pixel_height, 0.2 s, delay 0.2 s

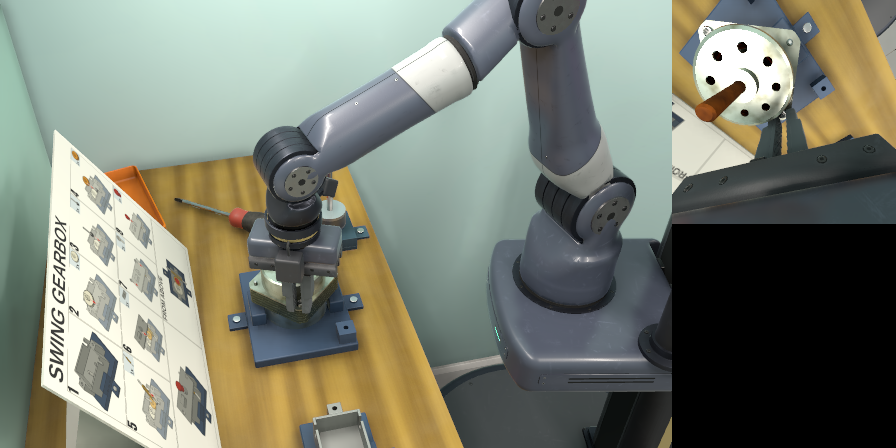R -58 707 701, 0 100 1, 99 0 -17, 10. Base. Camera 791, -1 63 77, 100 1 0

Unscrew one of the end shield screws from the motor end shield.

R301300084500416499497 B500500500
